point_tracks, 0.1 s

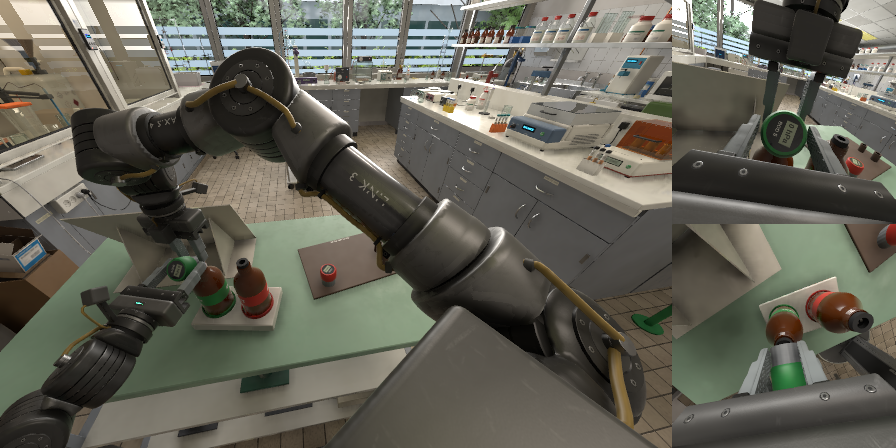R -333 72 521, 0 78 62, 99 8 -10, 38. L -336 95 498, 14 -62 77, 99 9 -11, 64. Head -39 38. Camera 616, 0 -78 -62
0: (167.8, 212.0, 0.446)
1: (180.3, 252.8, 0.524)
2: (203.4, 255.1, 0.518)
10: (139.9, 316.6, 0.405)
11: (201.2, 267.9, 0.493)
12: (166.5, 263.8, 0.502)
head: (-0.689, 0.672)

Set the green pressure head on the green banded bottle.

0: (167.9, 212.3, 0.446)
1: (182.3, 253.2, 0.524)
2: (201.4, 255.1, 0.519)
10: (139.6, 316.9, 0.404)
11: (201.0, 268.0, 0.493)
12: (166.3, 264.1, 0.502)
